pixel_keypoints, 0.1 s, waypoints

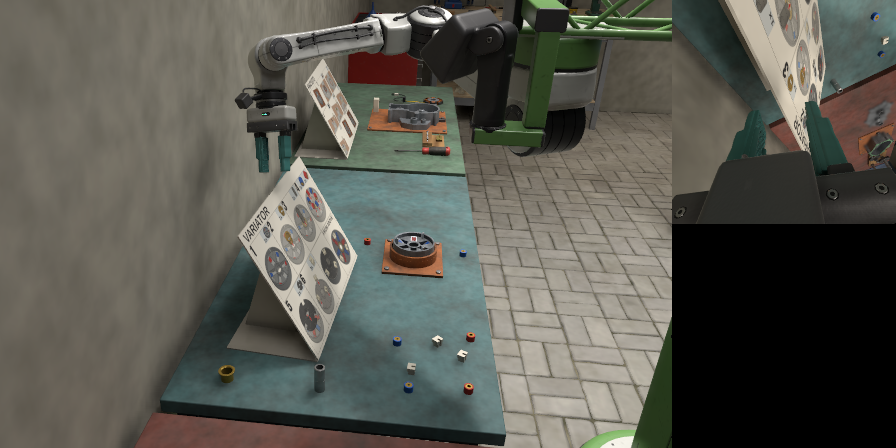R -130 -122 1301, 5 100 8, 93 -1 -37, 40. Base. Camera 799, 1 -89 -46

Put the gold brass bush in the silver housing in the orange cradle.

R443327464432410494458415494 B500500500
